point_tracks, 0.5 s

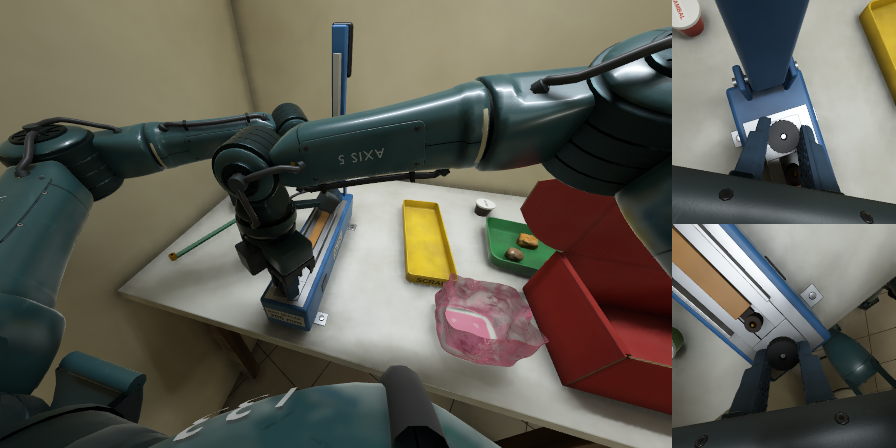R -82 98 363, 0 76 65, 71 46 -54, 27. L -9 -70 558, 32 46 83, 71 46 -53, 27. Base. Head 14 40. Camera 405, 0 -76 -65
0: (270.1, 228.0, 0.285)
1: (276.1, 275.2, 0.375)
2: (293.0, 292.6, 0.350)
10: (311.5, 161.8, 0.459)
11: (338.0, 198.7, 0.545)
12: (324.8, 191.4, 0.570)
base: (0.000, 0.000, 0.000)
head: (0.251, 0.701)

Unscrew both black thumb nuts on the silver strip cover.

0: (273.3, 228.8, 0.284)
1: (273.4, 287.3, 0.357)
2: (299.6, 281.1, 0.366)
10: (338.6, 164.7, 0.449)
11: (339.3, 193.7, 0.563)
12: (323.0, 196.1, 0.553)
head: (0.251, 0.698)
